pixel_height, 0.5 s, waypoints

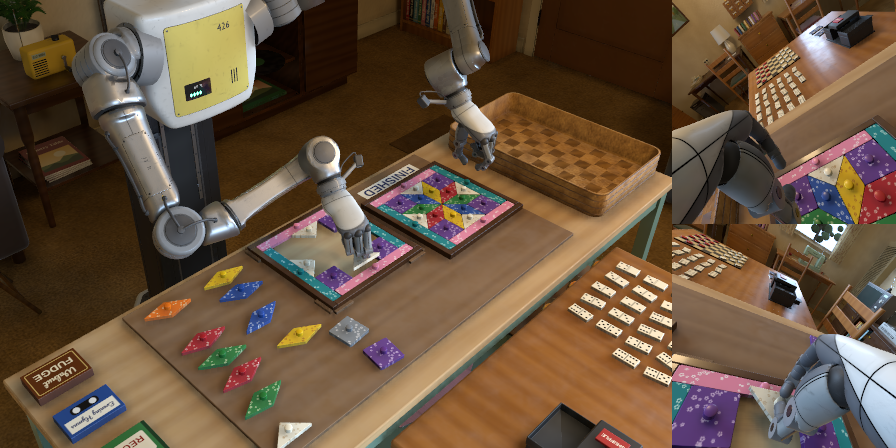R 52 1037 1275, 15 99 -1, 41 -7 -91, 0, tips 18 40 122, 19 62 123, 7 47 75, -11 45 66. L 317 950 1495, 0 100 0, -76 0 65, 11, tips 17 -32 122, 18 -70 124, 7 -47 80, -11 -44 71. Base. Camera 1092, 0 60 80, 100 0 0

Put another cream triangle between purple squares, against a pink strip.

R359259037503495502500t499503498i500497499m500500499r500500500 L470165142500500500501t500500500i500500500m500500500r500500500 B500500500
